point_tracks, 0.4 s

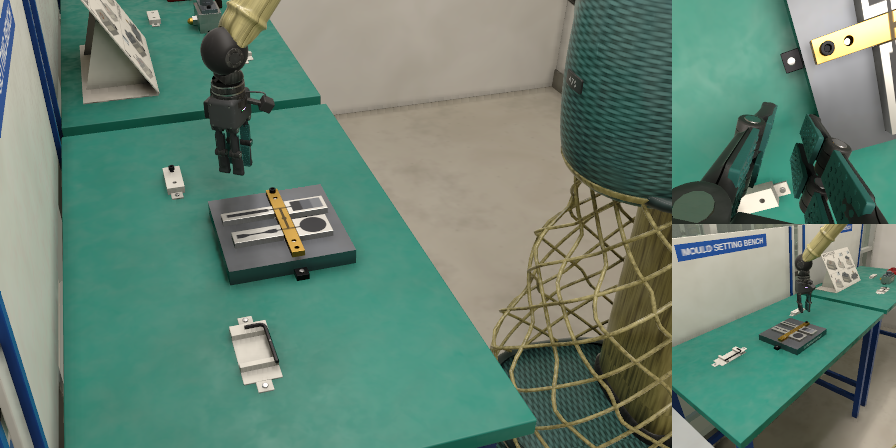R -201 -127 1553, 1 82 57, -32 54 -78, 26. Camera 852, 0 -83 -56
0: (229.0, 105.1, 1.485)
1: (239.2, 154.3, 1.571)
2: (229.6, 165.3, 1.535)

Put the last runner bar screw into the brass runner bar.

0: (196.8, 97.7, 1.519)
1: (199.8, 146.8, 1.603)
2: (206.3, 156.6, 1.569)
